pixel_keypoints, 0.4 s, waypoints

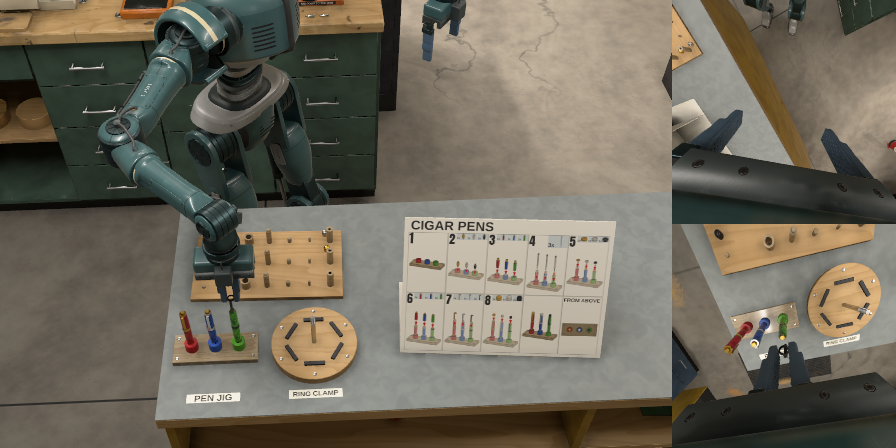R -208 139 1570, 2 70 71, 100 -5 2, 14. L 240 -415 1823, 1 68 74, 58 -60 55, 110. Base. Camera 1441, -1 -68 -74

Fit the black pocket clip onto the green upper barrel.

R388557518389618516403617516 L608159500 B500500500
